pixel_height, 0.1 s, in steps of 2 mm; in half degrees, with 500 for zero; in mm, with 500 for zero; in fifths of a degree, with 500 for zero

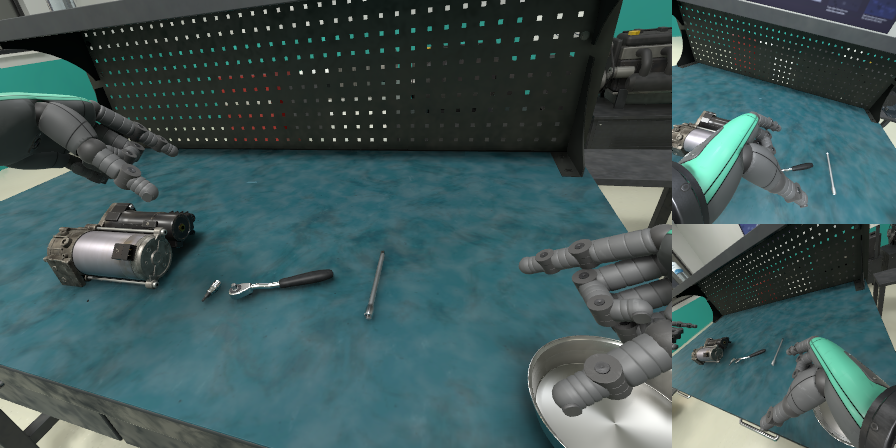R 126 190 173, -83 51 22, 27 2 96, 72, tips 15 -12 123, 16 105 124, 6 44 74, -10 40 66, -22 39 60. L -198 118 346, 71 68 17, 22 1 -98, 72, tips 15 12 123, 15 -105 124, 6 -43 74, -10 -40 66, -21 -39 60. Head 19 13. Camera 1156, -5 51 86, 99 10 0

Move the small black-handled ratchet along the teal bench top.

R551314483500500500499t500500500i500500500m500500500r499500500l501500500 L196164516502505512501t500500500i500500500m500500499r499500501l500500499 E500500
